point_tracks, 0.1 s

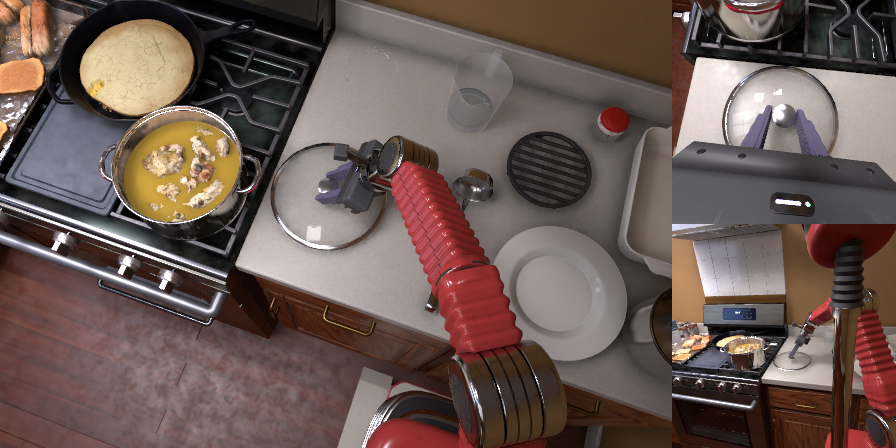R -16 -75 1142, -48 8 87, 39 -87 30, 44. Camera 1123, 0 -33 -94
0: (357.6, 177.5, 1.037)
1: (321.0, 199.9, 1.132)
2: (333.4, 173.5, 1.152)

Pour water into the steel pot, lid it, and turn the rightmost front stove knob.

0: (357.6, 177.9, 1.037)
1: (324.9, 191.8, 1.138)
2: (329.6, 182.0, 1.145)
